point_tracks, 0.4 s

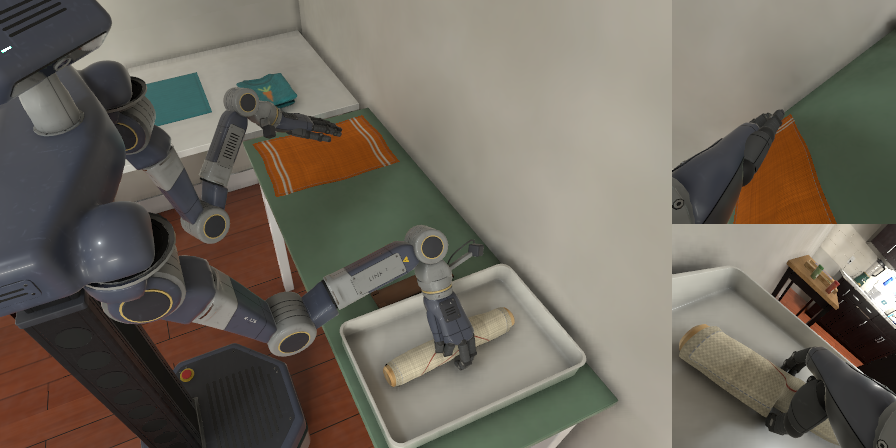R 239 250 934, 6 69 72, 38 65 -66, 59, tips 15 10 125, 24 84 125, 6 84 125, -10 40 65, -22 40 59. L -79 -197 1238, 19 64 75, -90 41 -13, 29, tips 55 -104 74, 27 -143 97, 5 -153 102, -17 -145 97, -40 -123 85. Base. Camera 1681, -6 -69 -72
0: (458.8, 312.0, 0.848)
1: (440.6, 328.5, 0.960)
2: (461.6, 360.1, 0.908)
3: (0.015, 0.010, 0.125)
4: (0.024, 0.084, 0.125)
5: (0.006, 0.084, 0.125)
6: (-0.010, 0.040, 0.065)
7: (-0.022, 0.040, 0.059)
10: (295.0, 115.3, 1.148)
11: (298.0, 154.5, 1.235)
12: (314.3, 147.5, 1.241)
13: (0.055, -0.104, 0.074)
14: (0.027, -0.143, 0.097)
15: (0.005, -0.153, 0.102)
16: (-0.017, -0.145, 0.097)
17: (-0.040, -0.123, 0.085)
base: (0.000, 0.000, 0.000)

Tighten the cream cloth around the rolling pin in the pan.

0: (461.5, 302.3, 0.824)
1: (442.2, 320.0, 0.936)
2: (463.8, 352.1, 0.885)
4: (0.023, 0.084, 0.126)
6: (-0.010, 0.041, 0.066)
7: (-0.021, 0.039, 0.060)
10: (295.1, 115.3, 1.148)
11: (298.1, 154.5, 1.235)
12: (314.4, 147.4, 1.241)
15: (0.005, -0.153, 0.101)
